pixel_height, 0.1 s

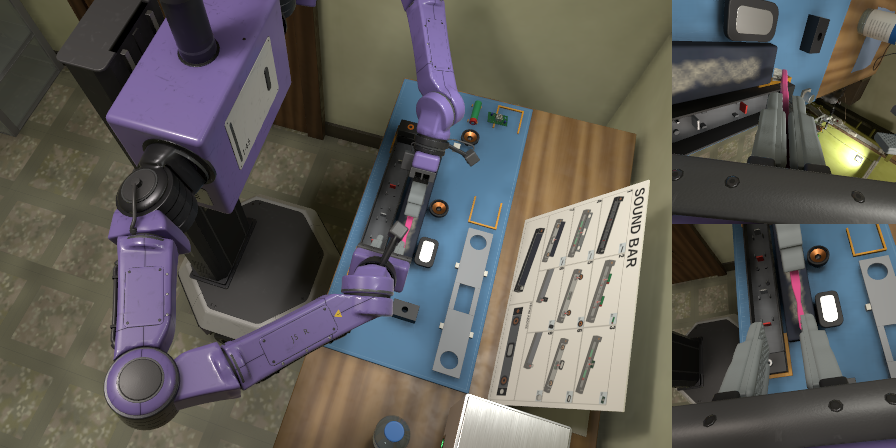R 75 965 412, 23 69 68, 95 0 -32, 30. L 132 1040 527, -24 66 -72, -17 -75 -63, 6. Base. Camera 1160, -2 90 43, 100 2 0

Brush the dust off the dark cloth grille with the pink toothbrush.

R388246195 L412208120500503497494 B500500500
